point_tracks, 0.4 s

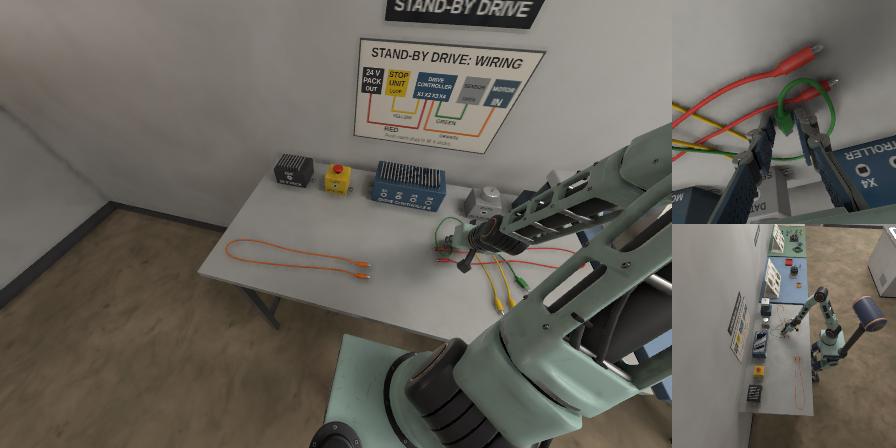R 389 62 734, 15 14 98, -95 -24 18, 28. Base. Camera 642, 0 -61 -79
0: (469.8, 239.3, 0.617)
1: (461.4, 243.7, 0.730)
2: (446.1, 240.0, 0.738)
base: (0.000, 0.000, 0.000)

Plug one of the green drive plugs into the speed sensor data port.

0: (469.4, 240.8, 0.617)
1: (461.1, 245.5, 0.730)
2: (445.8, 241.4, 0.738)
